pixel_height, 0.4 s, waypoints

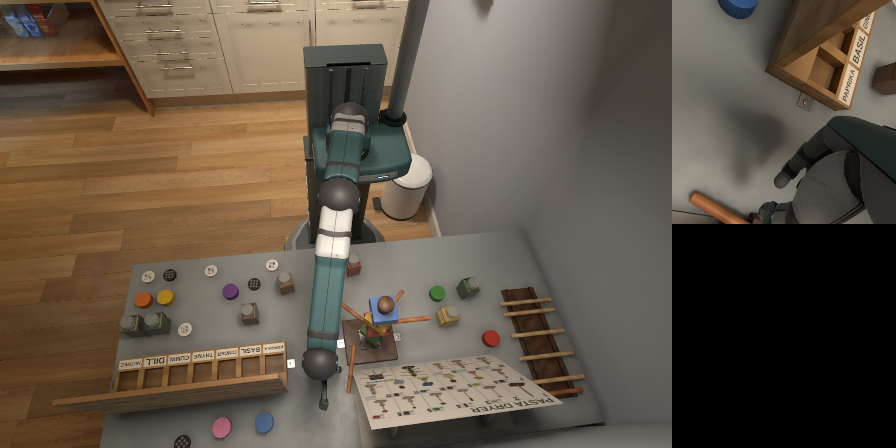R 26 1045 165, 60 80 1, -76 56 33, 8, tips 15 31 124, 15 64 125, 6 44 74. Base. Camera 1115, 3 86 51, 100 -3 0

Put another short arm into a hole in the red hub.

R348369025498489500501t500500500i500500500m500500500 B500500500
